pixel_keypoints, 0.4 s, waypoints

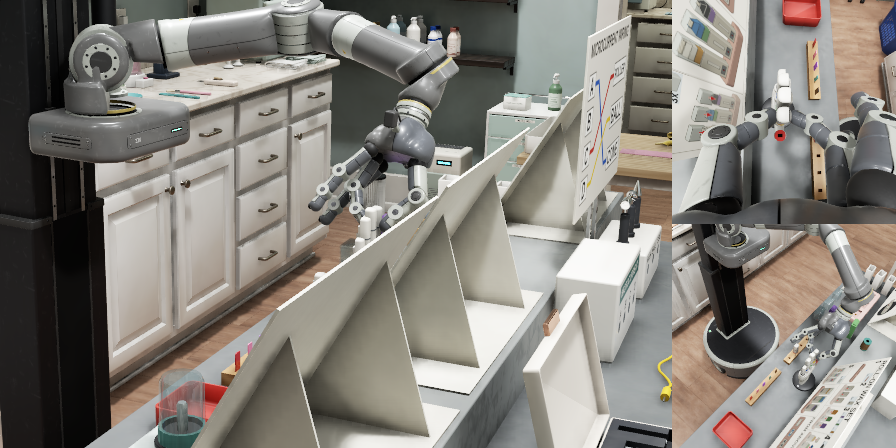R 65 -8 1795, -32 90 -29, -90 -19 39, 13, tips 0 -20 175, 30 95 176, 0 16 176, -30 98 175. Camera 1536, 2 -96 -27

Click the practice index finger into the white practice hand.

R562406502545506504534502501t500516494i500500500m500476490r500500500
